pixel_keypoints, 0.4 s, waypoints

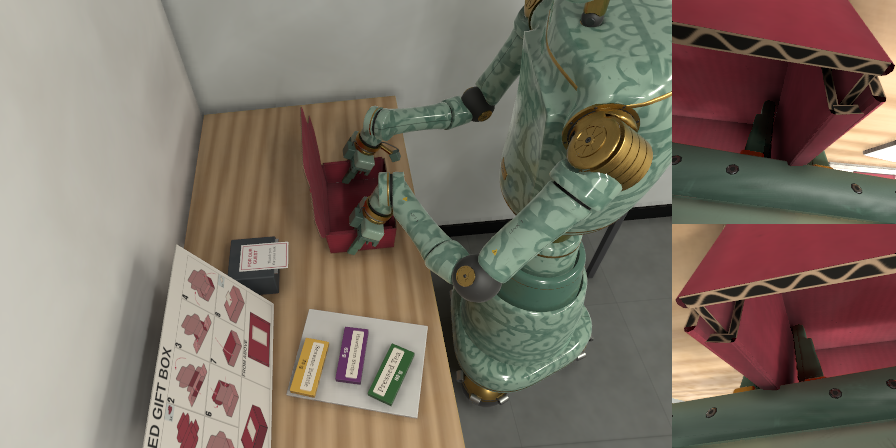R 28 -135 1491, -40 55 73, 8 82 -57, 20. L 41 53 1338, -40 63 67, 2 74 -68, 20. Base. Camera 1099, -8 -62 -78

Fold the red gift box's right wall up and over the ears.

R529383498508414500510434497 L538490510516545508515526508 B500500500
